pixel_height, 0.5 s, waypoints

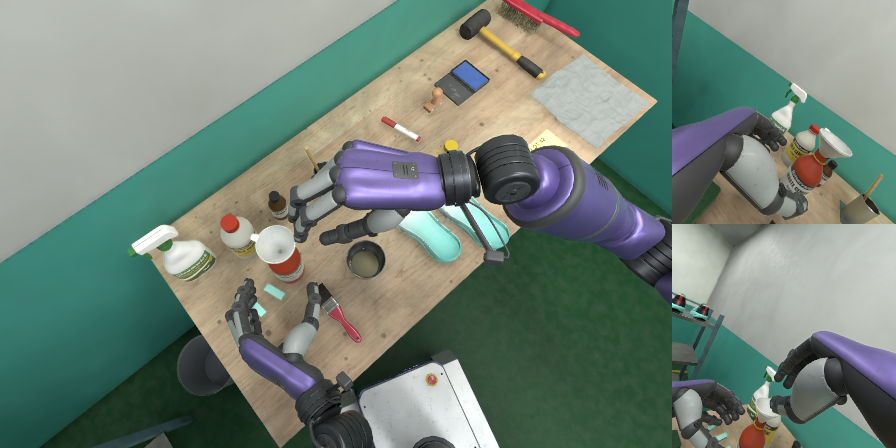R -48 656 227, -63 75 -17, -77 -62 13, 30, tips 26 54 218, 42 110 220, 11 110 219, -17 71 115, -38 69 104. L -147 867 154, 2 39 92, 100 0 -2, 121, tips 26 -8 218, 37 -155 220, 7 -156 220, -22 -156 213, -47 -155 191. Camera 996, -2 94 35, 100 2 0

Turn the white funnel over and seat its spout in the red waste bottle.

R322227367500499499501t500500500i500500500m500499500r500500500l500500500 L277303144500500500501t500499500i500500500m500500500r500500500l499496499
